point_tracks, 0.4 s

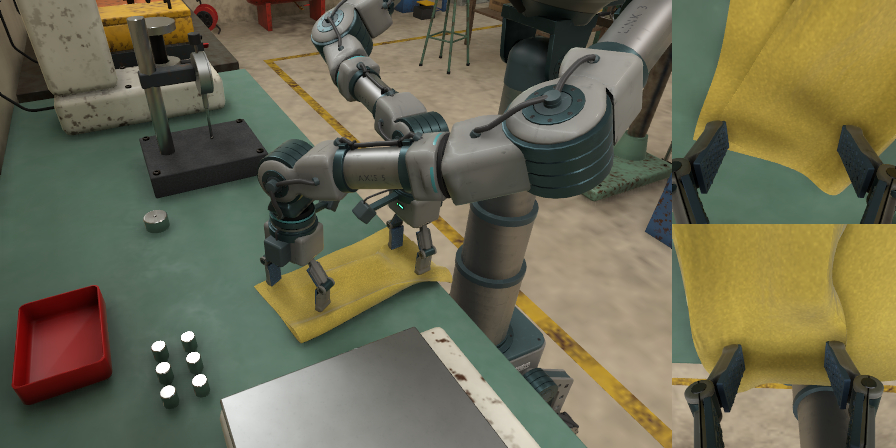R 124 51 835, 1 80 60, -50 -52 70, 64. L -60 106 767, 0 80 60, 82 35 -46, 85. Base. Camera 560, -1 -80 -60
0: (413.7, 194.3, 0.762)
1: (423.1, 267.4, 0.805)
2: (393.4, 239.6, 0.864)
10: (292.8, 230.0, 0.695)
11: (323.7, 305.0, 0.743)
12: (271.3, 277.5, 0.791)
base: (0.000, 0.000, 0.000)

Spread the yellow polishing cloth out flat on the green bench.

0: (414.5, 189.2, 0.757)
1: (422.0, 261.4, 0.803)
2: (395.5, 236.7, 0.855)
10: (287.0, 225.6, 0.684)
11: (306.1, 301.2, 0.733)
12: (278.3, 275.1, 0.779)
